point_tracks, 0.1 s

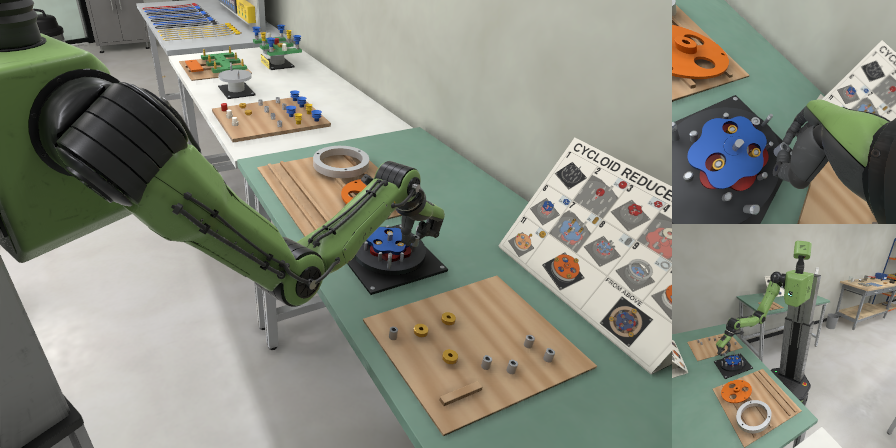R 180 40 1117, -3 83 56, 78 -33 53, 4, tips 18 33 106, 18 59 108, 7 45 64, -10 42 57. Base. Camera 1570, 2 -83 -56
0: (423.2, 194.8, 1.050)
1: (412.3, 243.0, 1.111)
2: (419.7, 239.3, 1.123)
3: (0.018, 0.033, 0.106)
4: (0.018, 0.059, 0.108)
5: (0.007, 0.045, 0.064)
6: (-0.010, 0.042, 0.057)
base: (0.000, 0.000, 0.000)

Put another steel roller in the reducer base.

0: (421.4, 193.1, 1.065)
1: (412.1, 240.7, 1.126)
2: (418.1, 237.3, 1.138)
3: (0.018, 0.036, 0.105)
4: (0.019, 0.054, 0.106)
6: (-0.010, 0.042, 0.058)
